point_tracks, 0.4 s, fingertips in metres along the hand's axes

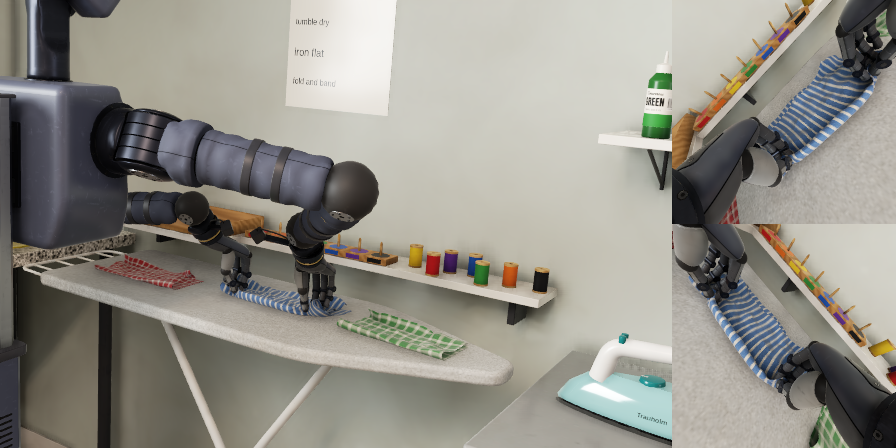R -64 177 1702, -6 97 23, 22 -21 95, 0, tips 17 48 121, 23 57 125, 3 53 123, -13 51 122, -28 53 110. L -228 146 1807, -4 97 22, -73 13 -67, 0, tips 16 -46 121, 21 -58 126, 5 -53 124, -13 -50 122, -28 -52 109. Base. Camera 1403, 7 -98 -19
0: (307.9, 251.9, 1.675)
1: (303.9, 307.6, 1.693)
2: (306.3, 304.7, 1.712)
3 thumb: (0.017, 0.048, 0.121)
4 index: (0.023, 0.057, 0.125)
5 middle: (0.003, 0.053, 0.123)
6 ring: (-0.013, 0.051, 0.122)
7 little: (-0.028, 0.053, 0.110)
10: (234.8, 235.9, 1.780)
11: (230.6, 288.2, 1.800)
12: (237.8, 286.6, 1.814)
13 thumb: (0.016, -0.046, 0.121)
14 index: (0.021, -0.058, 0.126)
15 middle: (0.005, -0.053, 0.124)
16 ring: (-0.013, -0.050, 0.122)
17 little: (-0.028, -0.052, 0.109)
base: (0.000, 0.000, 0.000)

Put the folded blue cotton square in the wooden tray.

0: (308.4, 243.3, 1.672)
1: (304.4, 299.2, 1.690)
2: (306.8, 296.3, 1.709)
3 thumb: (0.020, 0.078, 0.102)
4 index: (0.020, 0.035, 0.114)
5 middle: (0.005, 0.046, 0.120)
7 little: (-0.028, 0.054, 0.110)
10: (235.0, 227.6, 1.776)
11: (230.8, 280.1, 1.796)
12: (238.0, 278.6, 1.810)
13 thumb: (0.020, -0.076, 0.102)
14 index: (0.020, -0.032, 0.114)
15 middle: (0.005, -0.045, 0.120)
